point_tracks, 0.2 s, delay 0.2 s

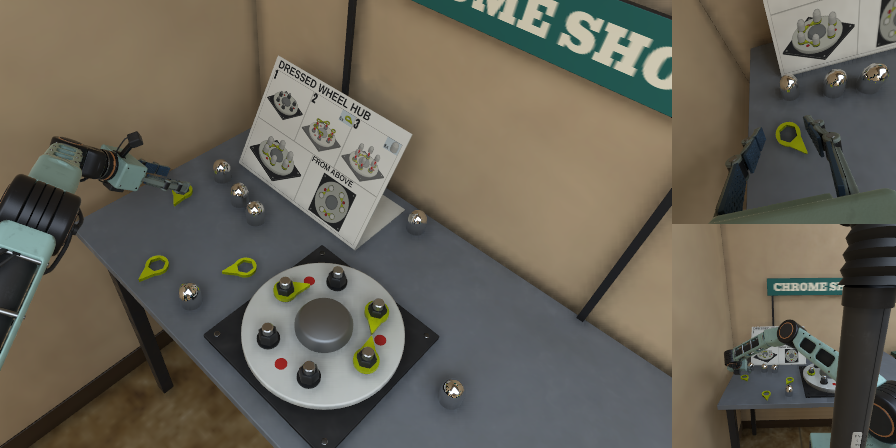R -399 -111 1274, 46 7 89, 74 52 -42, 69. Base. Camera 951, 6 -67 -74
0: (130.7, 169.3, 1.167)
1: (159.4, 168.4, 1.292)
2: (181.7, 186.0, 1.255)
base: (0.000, 0.000, 0.000)

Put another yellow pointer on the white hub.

0: (131.3, 170.1, 1.169)
1: (159.8, 168.8, 1.294)
2: (182.2, 186.4, 1.257)
